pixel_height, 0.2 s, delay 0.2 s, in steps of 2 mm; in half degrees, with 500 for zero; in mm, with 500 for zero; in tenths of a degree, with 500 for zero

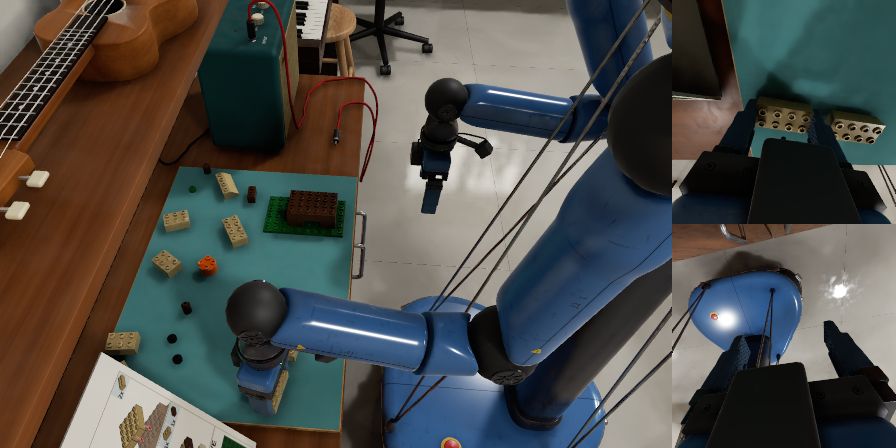R 200 769 761, 0 100 0, 8 0 100, 94. L -92 781 339, 0 100 0, 26 0 97, 62. Base. Camera 1510, 1 76 65, 100 -1 0

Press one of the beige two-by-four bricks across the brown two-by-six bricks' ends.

L266373379500500500489 B500500500
